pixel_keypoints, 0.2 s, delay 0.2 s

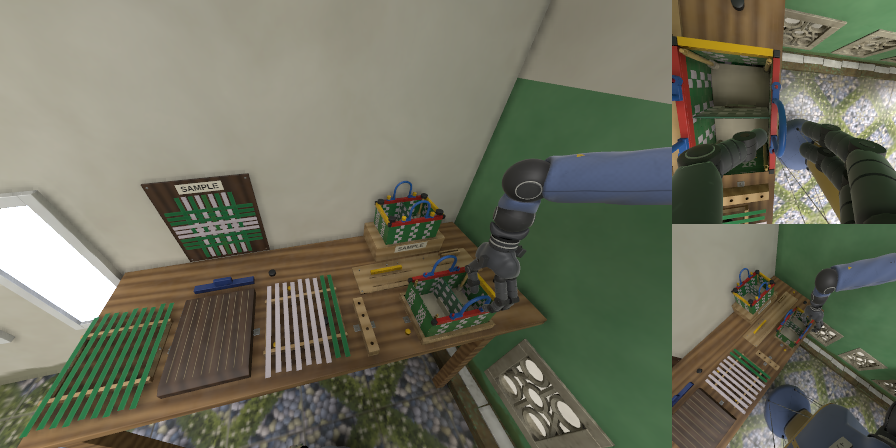R 433 211 658, 5 87 48, 21 46 -86, 43, tips 0 -34 176, 15 32 178, -15 32 178. Base. Camera 828, -1 -76 -64

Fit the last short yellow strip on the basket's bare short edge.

R654542493633579500652605487t500500500i500500500m500500500 B500500500
